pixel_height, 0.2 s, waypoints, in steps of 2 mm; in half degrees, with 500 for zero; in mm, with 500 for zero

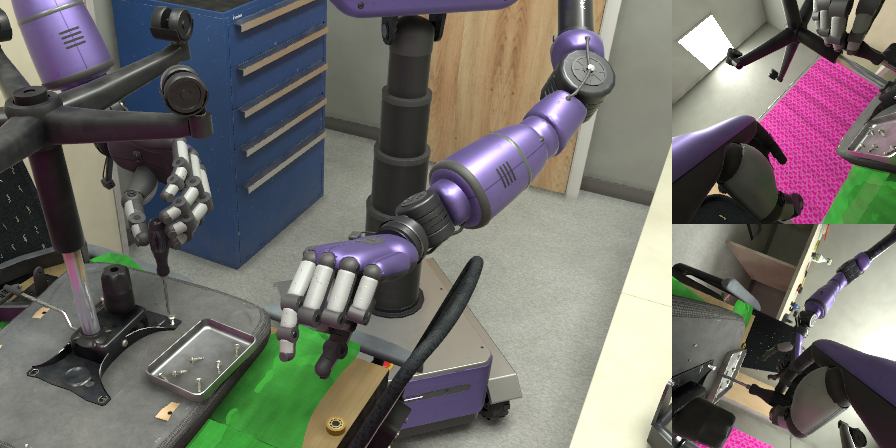R -286 678 1077, 5 27 -96, 100 -4 4, 26, tips 26 55 218, 37 107 219, 7 108 219, -21 102 213, -48 106 191. L -24 759 866, -33 66 -68, 53 72 44, 45, tips 27 -33 218, 27 -131 220, 11 -76 130, -17 -70 116, -37 -68 104. Camera 1605, 1 52 86, 100 -2 0

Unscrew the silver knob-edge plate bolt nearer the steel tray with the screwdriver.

R161232464500523499485t504527492i499480493m500493497 L307353423t500500500i500500500m500500500r500499500l500500500
